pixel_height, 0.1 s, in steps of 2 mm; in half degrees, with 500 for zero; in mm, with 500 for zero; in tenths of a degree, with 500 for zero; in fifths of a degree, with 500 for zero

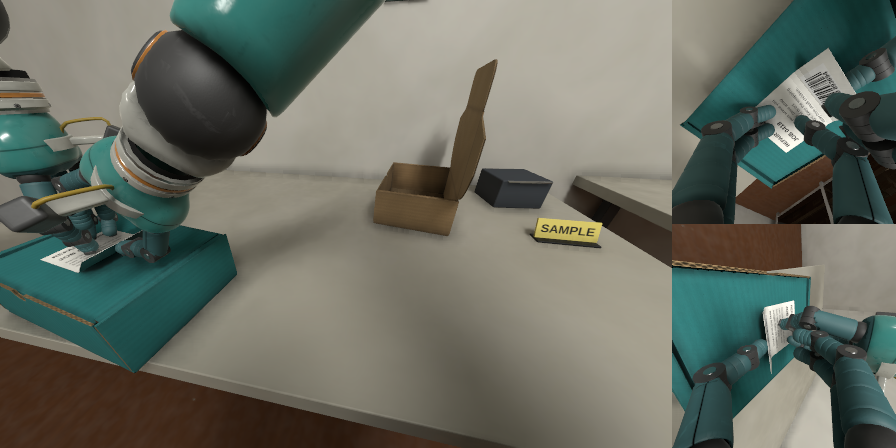R -267 137 226, -79 56 26, -54 -83 17, 27, tips 0 -26 146, 12 18 147, -12 18 147. L -327 163 253, 1 100 0, 46 0 -89, 21, tips 0 20 146, 12 -17 146, -12 -18 146. Base. Head 0 30. Camera 1059, 0 50 87, 100 0 0

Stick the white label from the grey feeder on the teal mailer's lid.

R115221466500500500485t500509498i500500500m500500500 L091238444500500501501t500500501i500498501m500499500 B500500500
